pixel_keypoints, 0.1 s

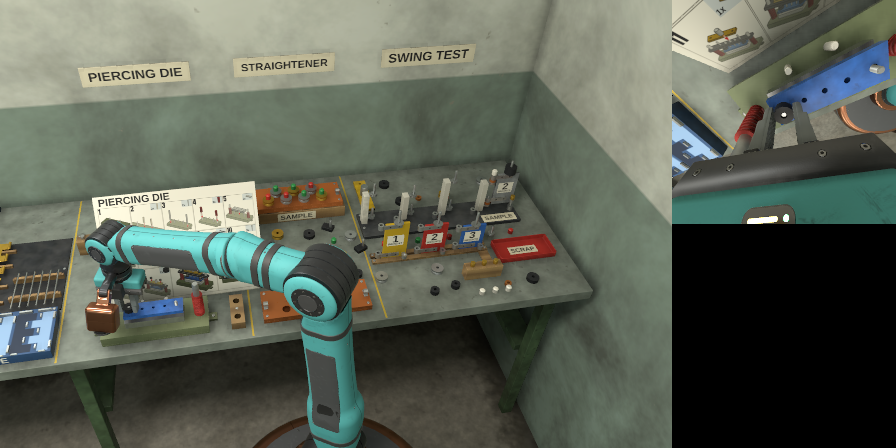R -525 209 1563, -3 75 67, 100 6 -2, 25. Base. Camera 1300, 3 -74 -67

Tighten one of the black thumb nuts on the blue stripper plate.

R284572500289617504297625496 B500500500
